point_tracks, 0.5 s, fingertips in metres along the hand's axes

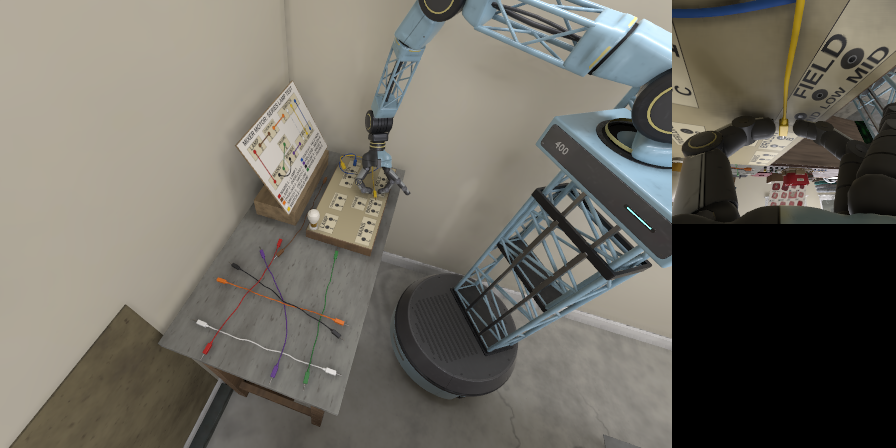R 157 -126 1226, 0 90 44, 100 -1 2, 21, tips 0 -23 157, 30 124 157, 0 21 160, -30 125 157. Base. Camera 1732, 6 -61 -79
0: (375.4, 162.7, 1.173)
1: (368.8, 192.0, 1.225)
2: (378.8, 191.9, 1.226)
3 thumb: (0.000, -0.023, 0.157)
4 index: (0.030, 0.124, 0.157)
5 middle: (0.000, 0.021, 0.160)
6 ring: (-0.030, 0.125, 0.157)
base: (0.000, 0.000, 0.000)

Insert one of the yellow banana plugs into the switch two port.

0: (375.5, 163.5, 1.176)
1: (370.7, 192.7, 1.229)
2: (377.5, 192.6, 1.229)
3 thumb: (0.000, -0.019, 0.158)
5 middle: (0.000, 0.012, 0.160)
6 ring: (-0.030, 0.125, 0.156)
